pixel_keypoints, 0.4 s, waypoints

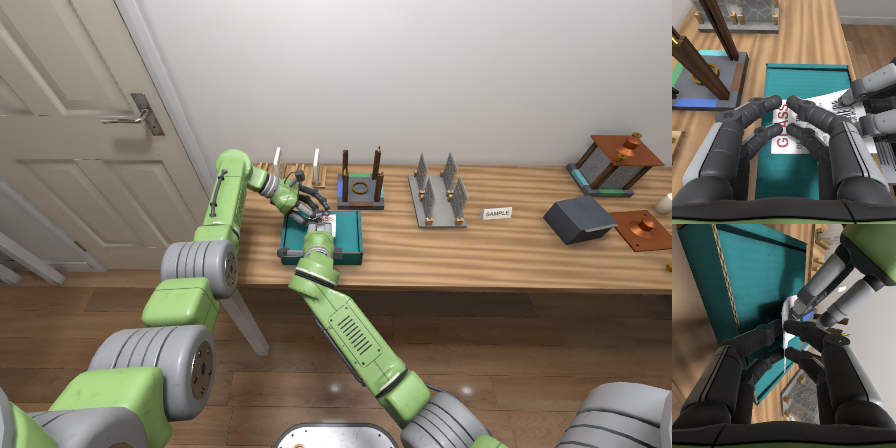R -38 30 791, 0 -29 96, 1 -96 -29, 0, tips 18 -6 146, 18 7 146, -18 7 146, -18 -6 146. L -41 -31 845, 78 39 49, -1 79 -62, 4, tips 18 10 146, 18 -10 146, -18 -9 146, -18 11 146. Base. Head 0 52. Camera 1556, 0 -62 -78

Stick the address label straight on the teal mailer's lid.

R482542496484523498484509496t500496500i500503500m500504500r500496500 L447457505484491501485478507t500500500i500500500m500497502r500498501 B500500500
